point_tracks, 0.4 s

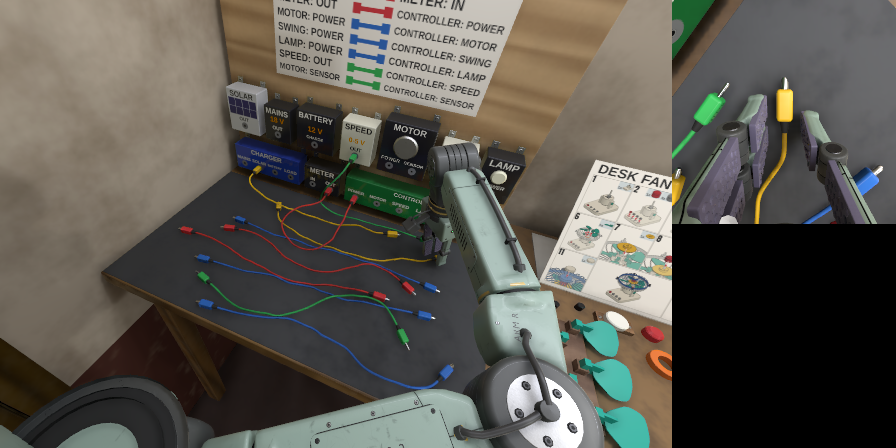R 231 66 687, 14 68 72, 31 66 -68, 26. Base. Camera 523, 8 -73 -68
0: (442.0, 215.2, 0.600)
1: (430.4, 244.5, 0.702)
2: (441.2, 259.1, 0.671)
base: (0.000, 0.000, 0.000)

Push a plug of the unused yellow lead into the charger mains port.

0: (441.5, 217.6, 0.604)
1: (430.0, 246.2, 0.707)
2: (440.7, 260.9, 0.676)
